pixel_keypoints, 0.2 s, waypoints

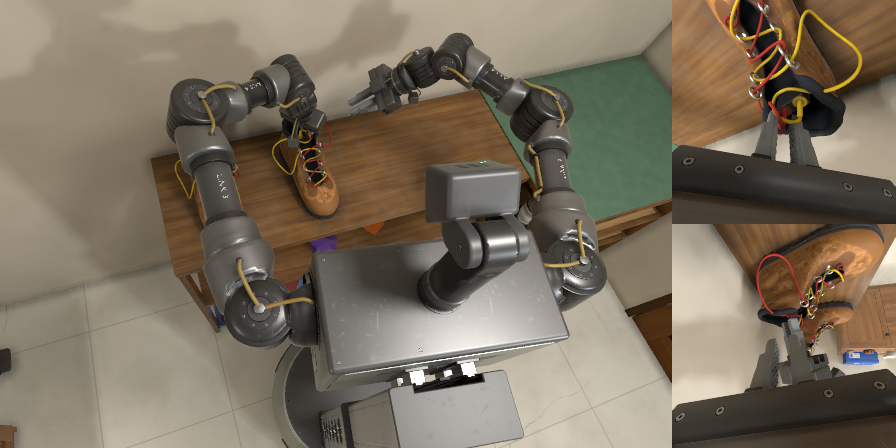R 48 -311 1171, -79 30 54, 23 95 -19, 14. L -78 -263 1221, 6 13 99, -89 -44 11, 14. Base. Camera 1196, 10 -42 -90

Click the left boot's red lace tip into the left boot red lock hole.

R556292500514304503521342497 L464319465458336470482353466 B500500501
